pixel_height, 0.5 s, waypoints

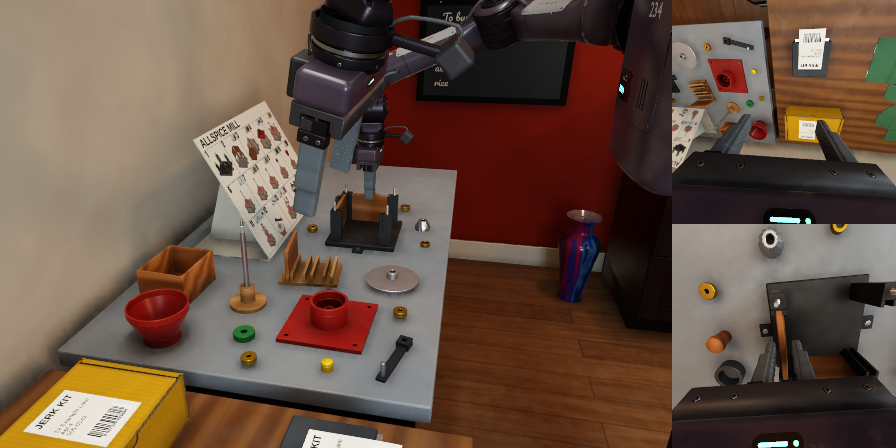R 78 464 1258, 0 100 0, -23 0 -97, 20. L -12 171 503, -18 96 22, -35 15 -92, 83. Base. Camera 553, 0 40 92, 100 1 0

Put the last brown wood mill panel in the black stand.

R371152194497500504500 L354222301476580502438 B500500500
